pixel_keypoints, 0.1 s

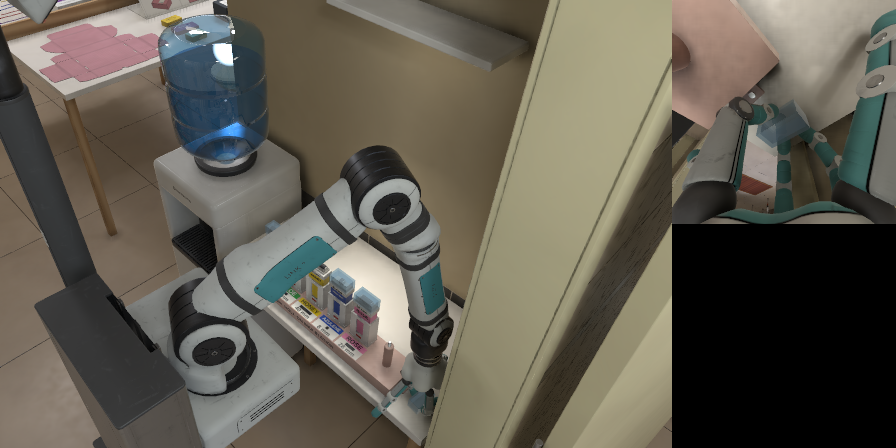R 196 395 1298, 3 78 63, 64 47 -61, 34, tips 0 -24 147, 112 -37 129, 15 21 147, -15 20 147, -111 -36 131. Base. Camera 1185, 3 -74 -68

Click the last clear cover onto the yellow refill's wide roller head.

R589709500579750496591766504t500504500i499500500m498497500r502497500l499499498
